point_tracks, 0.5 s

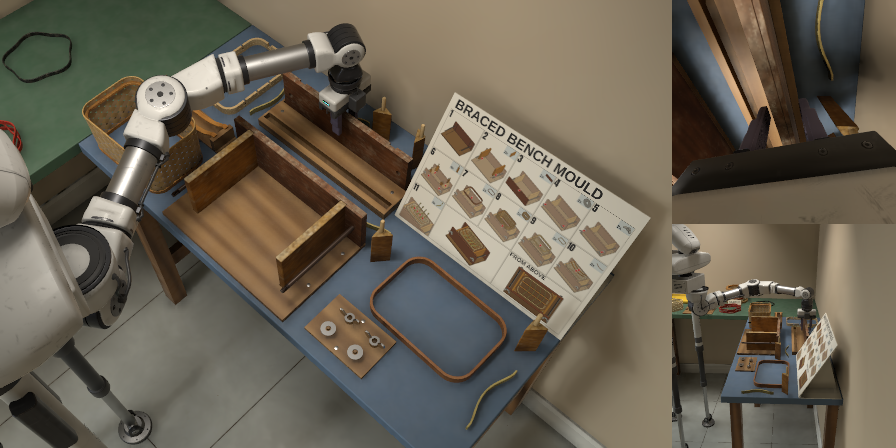R 20 -222 1541, 1 54 84, 69 -61 39, 40. Base. Camera 1264, -1 -54 -84
0: (344.3, 82.7, 1.440)
1: (334.6, 129.1, 1.529)
2: (353.4, 113.9, 1.552)
base: (0.000, 0.000, 0.000)

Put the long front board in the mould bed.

0: (344.2, 81.1, 1.436)
1: (340.9, 122.7, 1.533)
2: (347.2, 117.6, 1.541)
